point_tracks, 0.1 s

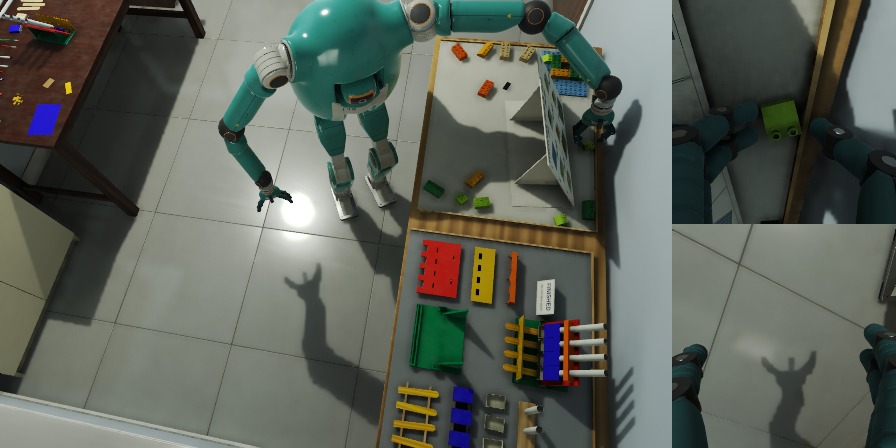R -272 -88 2229, 10 41 91, 95 -32 4, 126, tips 0 -75 146, 12 74 147, -12 74 147. L 843 -280 1661, 20 50 84, 97 4 -26, 43, tips 0 31 145, 12 -29 147, -12 -29 147. Base. Camera 2304, -10 -40 -91
0: (268.1, 190.8, 2.120)
1: (258.3, 208.6, 2.226)
2: (289.5, 198.0, 2.233)
3: (0.000, -0.075, 0.146)
4: (0.012, 0.074, 0.147)
5: (-0.012, 0.074, 0.147)
10: (597.9, 113.8, 1.560)
11: (599.7, 138.4, 1.653)
12: (578.9, 138.6, 1.669)
13: (0.000, 0.031, 0.145)
14: (0.012, -0.029, 0.147)
15: (-0.012, -0.029, 0.147)
base: (0.000, 0.000, 0.000)

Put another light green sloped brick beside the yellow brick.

0: (268.0, 190.8, 2.121)
1: (258.3, 208.6, 2.226)
2: (289.5, 198.1, 2.233)
10: (596.5, 115.9, 1.570)
11: (598.5, 140.3, 1.663)
12: (577.8, 140.4, 1.679)
13: (0.000, 0.031, 0.146)
